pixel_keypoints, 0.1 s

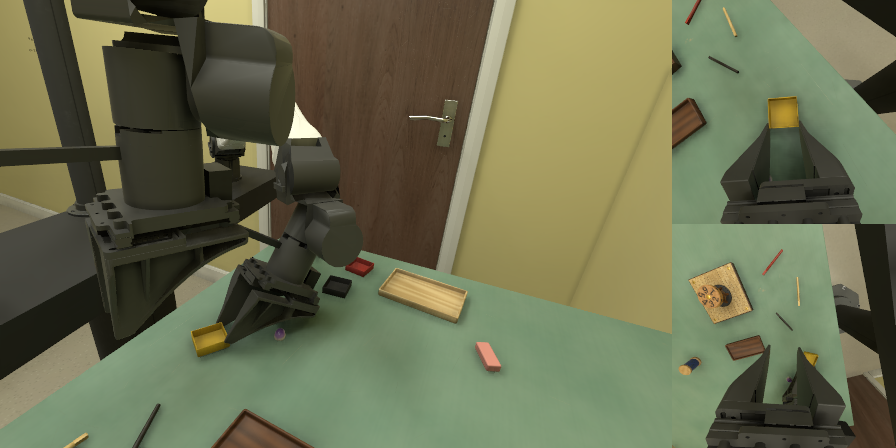R -176 70 270, -10 92 37, -66 -34 67, 36. L -145 137 448, -45 89 1, -55 -29 78, 39. Camera 334, 6 -91 -41

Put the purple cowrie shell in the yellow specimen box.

R257410500292658501275604500 L432532500386636497398667505
